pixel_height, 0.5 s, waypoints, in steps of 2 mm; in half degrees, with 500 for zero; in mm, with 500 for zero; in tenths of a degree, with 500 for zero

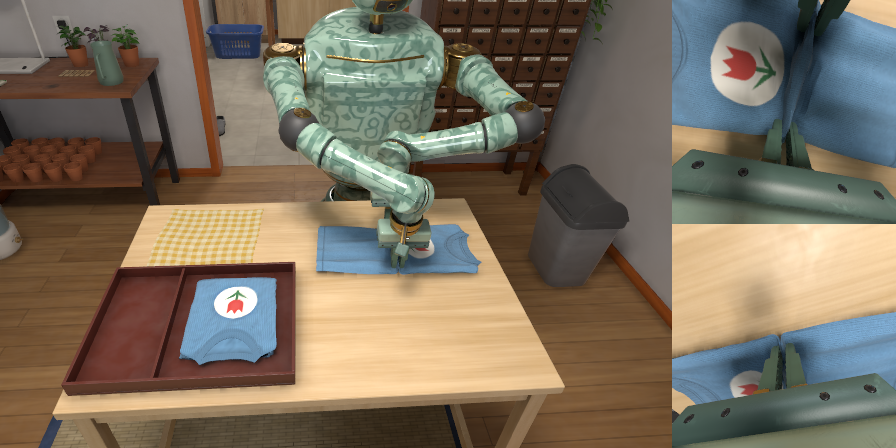R 157 699 786, -1 99 14, -100 -1 -3, 7. L 154 698 914, 1 99 -15, -100 1 -4, 8. Base. Camera 1479, 1 60 80, 100 -2 0

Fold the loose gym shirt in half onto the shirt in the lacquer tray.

R398245415500501499499 L393211417501500500498 B500500500
